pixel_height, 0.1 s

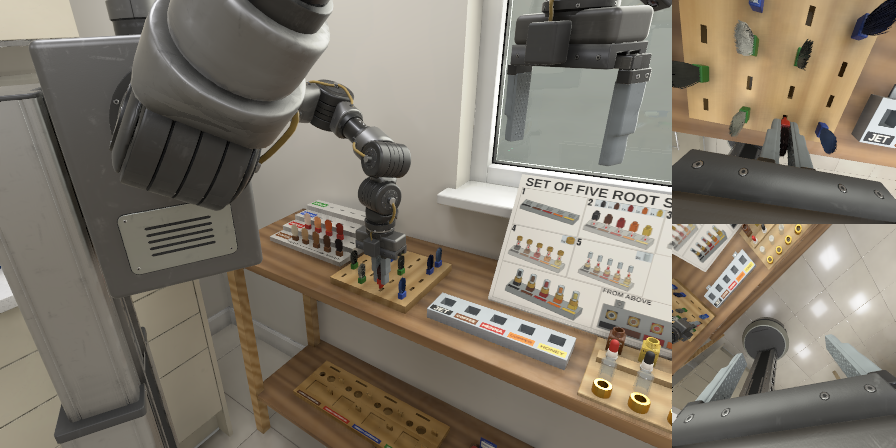R 227 113 436, 0 100 0, 38 0 -92, 110. L 77 530 856, 1 100 0, 76 -1 -65, 11. Base. Camera 584, -2 41 91, 100 6 0

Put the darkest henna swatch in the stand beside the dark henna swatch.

R557139471 L379260096500512500489 B500500500
